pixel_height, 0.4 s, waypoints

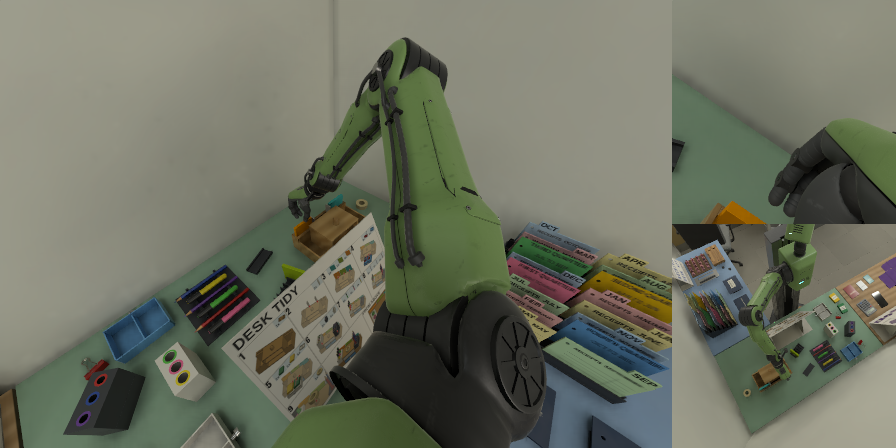R -114 522 543, 0 100 0, -75 0 66, 18, tips 15 31 124, 24 64 125, 7 63 125, -10 40 66. Base. Head -49 46. Camera 660, 0 72 70, 100 0 0

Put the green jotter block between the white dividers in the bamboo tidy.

R301215138500500500501t500500500i500499500m500500500r500500500 B500500529
